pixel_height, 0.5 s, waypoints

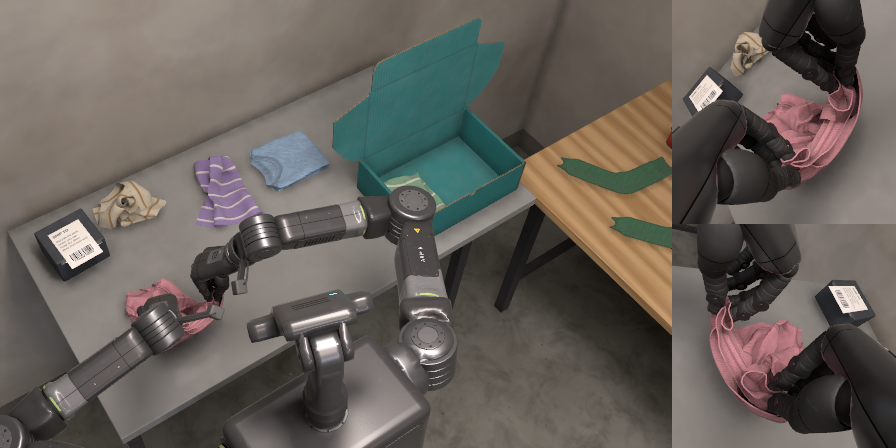R -204 1411 867, 1 100 -5, -99 2 15, 0, tips 16 42 124, 22 54 127, 3 48 124, -13 47 122, -27 49 110. L -272 1411 782, 4 100 0, 29 -2 -96, 0, tips 16 -44 125, 22 -59 126, 5 -56 126, -13 -49 121, -27 -52 110. Base. Camera 1560, 3 80 60, 100 -3 0

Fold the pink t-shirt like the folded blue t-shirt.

R193278151494500493500t506544471i495469484m502489494r500500500l500500500 L154314151493500492501t506453470i497528487m500514493r500500500l500500500 B500500500
